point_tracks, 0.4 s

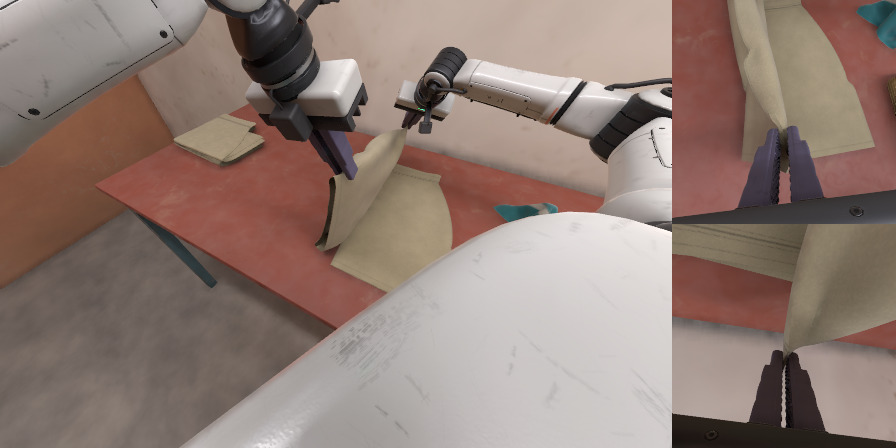R 221 -311 693, 4 -6 100, -95 -30 2, 5. L 16 -91 374, 36 36 86, 85 26 -47, 10. Base. Head -35 50. Camera 1290, 0 -64 -77
0: (419.6, 104.4, 0.573)
1: (410.3, 123.7, 0.693)
2: (402.6, 121.4, 0.693)
10: (311.9, 111.7, 0.271)
11: (352.3, 169.6, 0.367)
12: (336.8, 167.0, 0.381)
base: (0.000, 0.000, 0.000)
head: (-0.611, 0.874)

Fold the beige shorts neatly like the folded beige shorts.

0: (406.0, 103.1, 0.578)
1: (397.7, 122.3, 0.697)
2: (390.3, 120.2, 0.697)
10: (295.8, 111.9, 0.268)
11: (338.8, 169.4, 0.366)
12: (325.5, 167.6, 0.378)
base: (0.000, 0.000, -0.049)
